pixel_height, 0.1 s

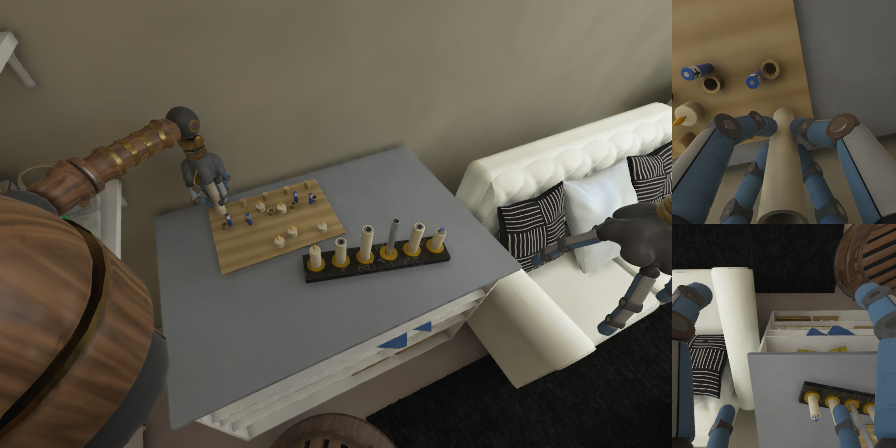R 520 527 304, 1 100 1, -93 1 38, 195, tips 0 -110 179, 109 0 179, 0 109 179, -109 0 179. L -404 728 718, 0 100 0, -58 0 -82, 28, tips 0 23 180, 24 0 180, 0 -24 180, -23 0 180. Base. Head 22 50. Camera 806, 0 77 64, 100 0 0

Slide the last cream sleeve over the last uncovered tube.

R599275279r500500500 L215197078500500500483t500487492i482500490m500518490r517500490 B500500500
